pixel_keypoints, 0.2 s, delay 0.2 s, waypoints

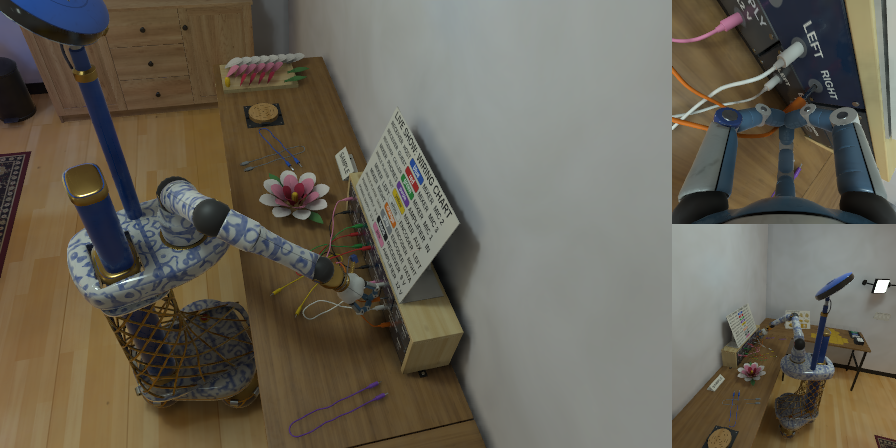R 103 234 1558, 58 43 69, 59 36 -72, 1, tips 0 -6 134, 6 5 131, -8 8 134. Base. Camera 1430, 5 -67 -74

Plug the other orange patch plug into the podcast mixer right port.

R513591501533610499535613503t500510493i493495495m510491491 B500500500
